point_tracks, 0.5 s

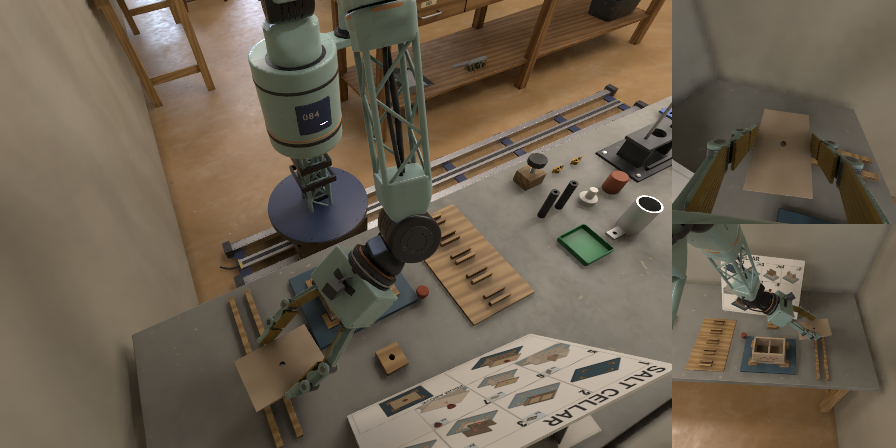R -98 255 668, -64 73 25, -54 -65 53, 101. Camera 1575, -7 -61 -79
0: (322.8, 316.9, 0.638)
1: (298.0, 388.7, 0.636)
2: (268.1, 332.9, 0.700)

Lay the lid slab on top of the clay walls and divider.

0: (323.2, 315.3, 0.630)
1: (296.0, 384.8, 0.631)
2: (268.9, 333.6, 0.690)
